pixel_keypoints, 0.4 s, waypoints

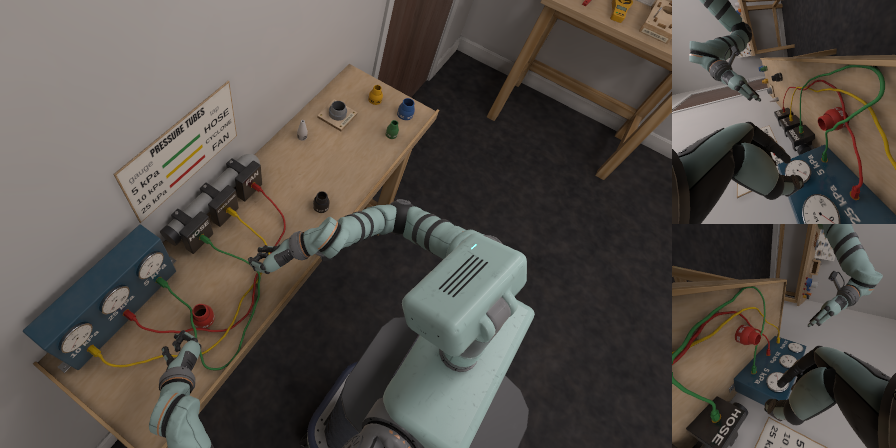R -190 75 1128, -70 -17 69, -60 67 -45, 10, tips 13 23 104, 13 55 105, 6 36 62. L -350 256 1006, -71 -15 68, -57 69 -45, 11, tips 13 -23 105, 13 -56 106, 5 -37 62. Base. Camera 1214, 9 -50 -86

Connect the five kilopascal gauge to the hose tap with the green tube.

R420611537387601523381629513t500486500i500514500m500500499 L365707500332685501341670498t500501500i500500500m500500499 B500500500
